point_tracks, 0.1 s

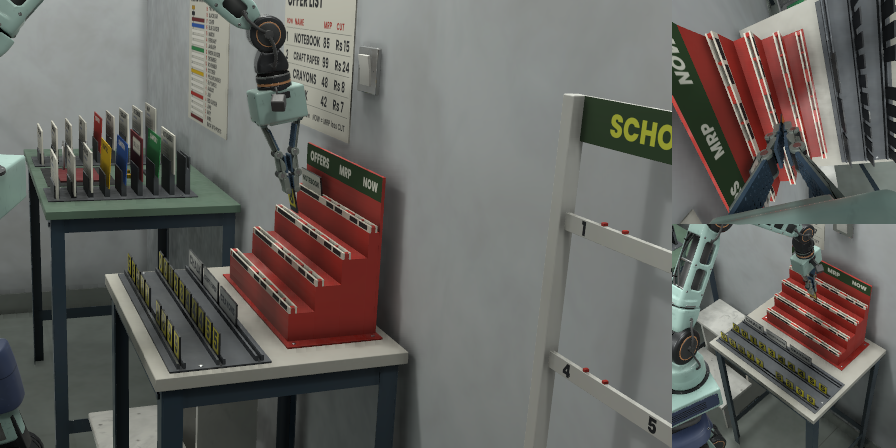R -87 -79 1692, 14 94 31, -92 24 -32, 3. Base. Camera 572, 5 -97 -24
0: (279.0, 119.2, 1.656)
1: (294.5, 179.9, 1.696)
2: (283.2, 182.6, 1.689)
base: (0.000, 0.000, 0.000)

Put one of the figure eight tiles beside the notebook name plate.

0: (300.6, 110.2, 1.669)
1: (315.8, 170.5, 1.709)
2: (306.1, 173.0, 1.703)
